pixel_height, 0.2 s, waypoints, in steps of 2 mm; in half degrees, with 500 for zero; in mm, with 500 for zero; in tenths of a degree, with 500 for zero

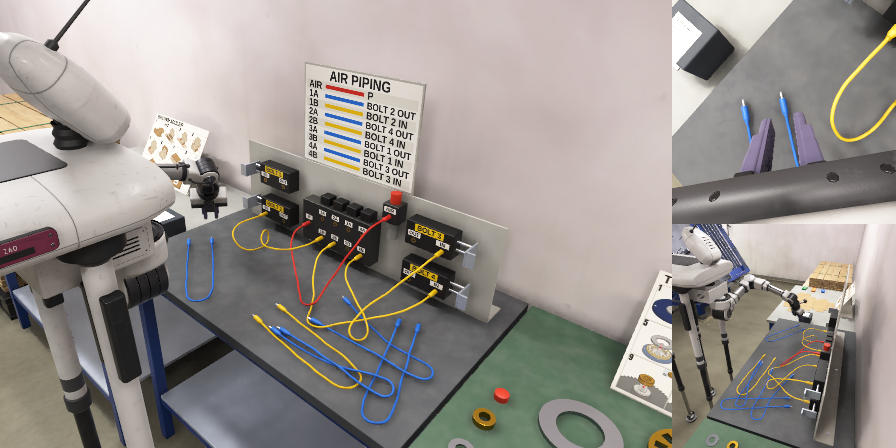R -388 726 1451, -11 87 48, 97 0 22, 23. Base. Camera 1705, 2 46 89, 100 -4 0

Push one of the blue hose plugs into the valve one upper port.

R210216485500500500500 B500500500
